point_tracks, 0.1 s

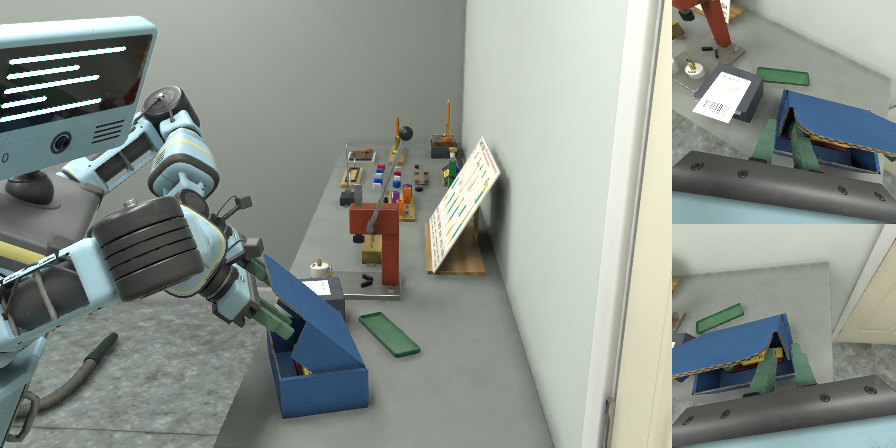R -85 167 1128, 73 59 35, 18 33 -93, 22. L -126 103 1326, 72 58 38, 23 32 -92, 22. Base. Camera 687, -2 -95 -32
0: (224.9, 284.6, 1.086)
1: (281.2, 319.5, 1.148)
2: (284.2, 331.4, 1.108)
10: (220.6, 240.8, 1.280)
11: (271.1, 280.9, 1.306)
12: (268.0, 272.2, 1.345)
base: (0.000, 0.000, 0.000)

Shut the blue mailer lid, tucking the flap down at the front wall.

0: (225.6, 281.4, 1.087)
1: (280.8, 317.4, 1.150)
2: (284.7, 328.3, 1.110)
10: (220.3, 236.8, 1.290)
11: (268.8, 278.8, 1.314)
12: (266.2, 270.5, 1.354)
